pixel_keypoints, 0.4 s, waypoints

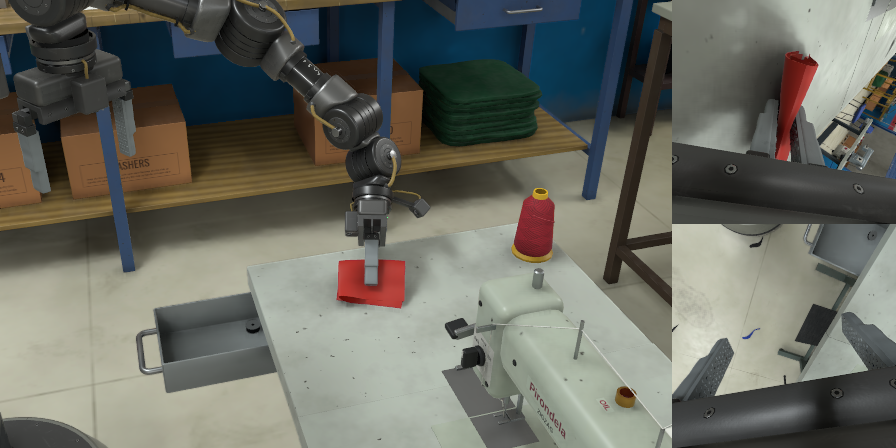R -297 -73 952, 0 85 52, 64 -40 66, 110. L 57 91 1314, -3 95 -31, -4 -31 -95, 14. Camera 885, 0 -85 -52

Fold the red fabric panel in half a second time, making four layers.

R233262500 L536472483534579495534581506
